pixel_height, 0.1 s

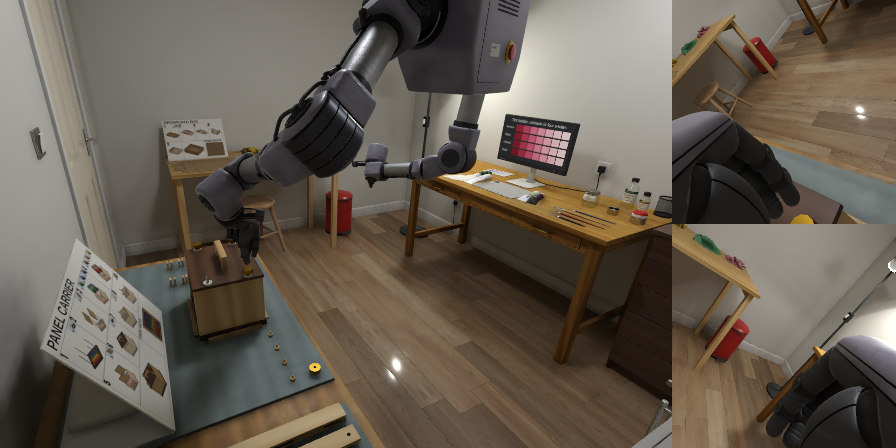R 156 438 1478, 5 95 32, 7 -32 95, 12, tips 15 34 124, 22 60 125, 5 61 126, -11 40 66, -27 38 60. L -207 436 814, -1 100 -1, -12 -1 -99, 22, tips 17 -29 124, 22 -66 125, 5 -65 125, -12 -43 56, -28 -40 51. Base. Camera 669, 1 39 92, 100 -2 0

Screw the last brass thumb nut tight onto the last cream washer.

R370182231500500500501t500500500i500500500m500499500r500500499l500500500 L252249255501474500514t499507500i501493500m500493500r500501505l500501504 B500500500
